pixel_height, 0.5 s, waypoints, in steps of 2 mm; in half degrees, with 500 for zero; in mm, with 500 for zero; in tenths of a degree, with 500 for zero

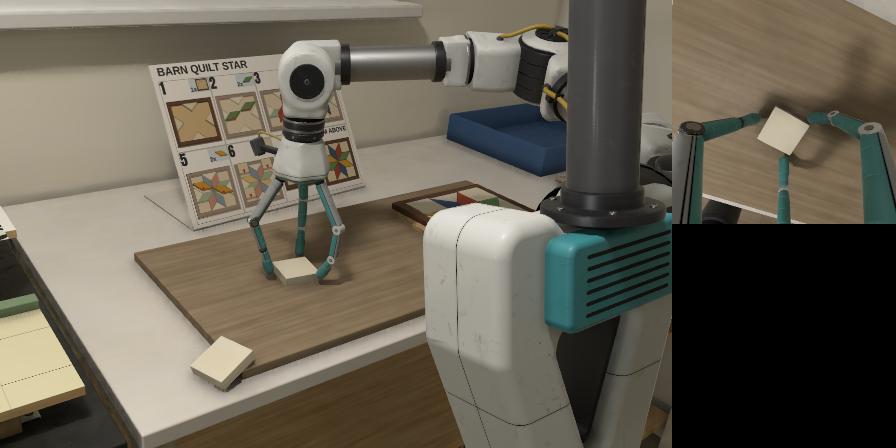R -25 499 944, 0 100 0, 89 0 46, 76, tips 0 -44 199, 39 22 199, -39 22 199. Base. Camera 1316, 3 41 91, 100 -7 0

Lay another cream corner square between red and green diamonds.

R295264406500500500482t500510500i492495500m508496500 B500500500
